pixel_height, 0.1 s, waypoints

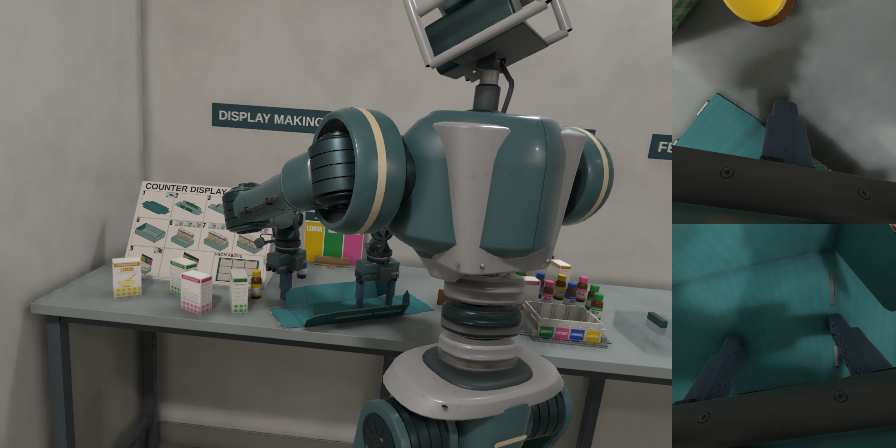R 137 468 1182, 0 100 0, 90 0 43, 82. L -104 459 1172, 1 100 -4, 58 3 81, 0. Base. Camera 482, 2 21 98, 100 -7 0

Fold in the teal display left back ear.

R373305004500500500499 L287297023498500499500 B500500500
